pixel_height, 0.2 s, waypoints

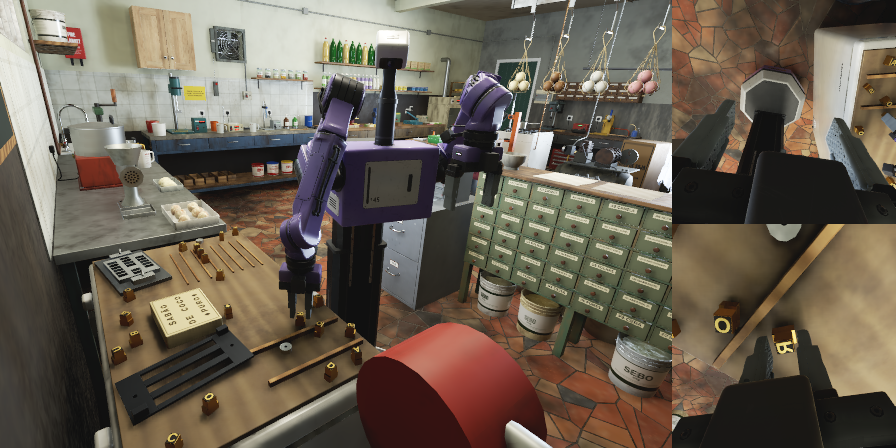R -70 512 736, 0 100 0, -100 0 5, 28. L 302 224 751, 0 100 0, -94 0 -35, 94. Base. Camera 562, 1 36 93, 100 -3 0

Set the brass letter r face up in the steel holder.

R300313043500500500500 L468201338 B500500500
